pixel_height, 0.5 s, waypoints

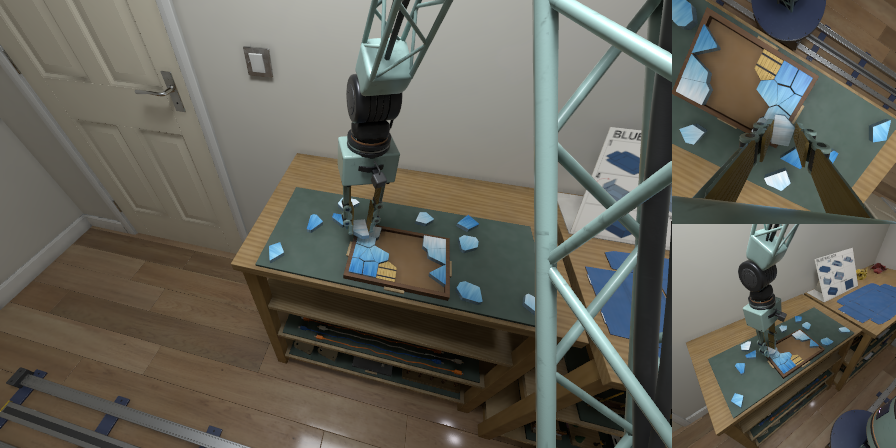R 65 587 549, -1 100 0, -99 -1 -13, 41. Camera 674, 0 73 68, 100 0 0

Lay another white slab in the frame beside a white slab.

R381223080501416499495
